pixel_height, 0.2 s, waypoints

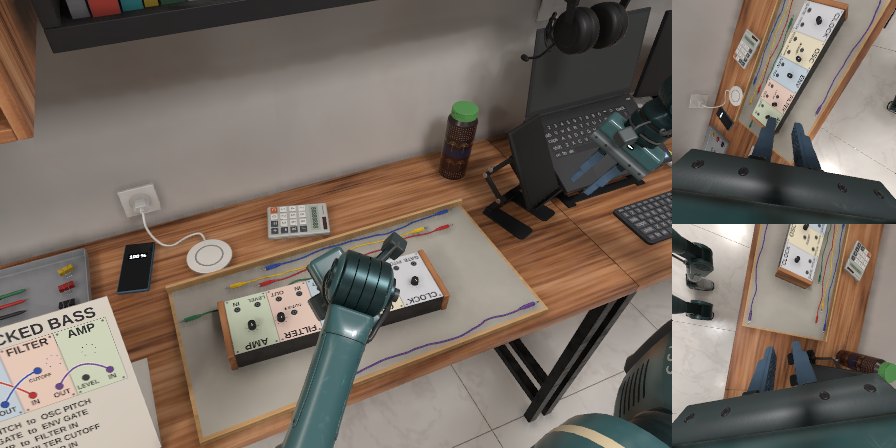R 460 603 704, -40 91 8, -68 -36 63, 23. L -3 611 443, -15 85 51, 51 51 -70, 23. Base. Camera 919, 0 71 70, 100 0 0

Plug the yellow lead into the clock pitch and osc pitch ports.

R582176319507499486500 L332292311486507510500
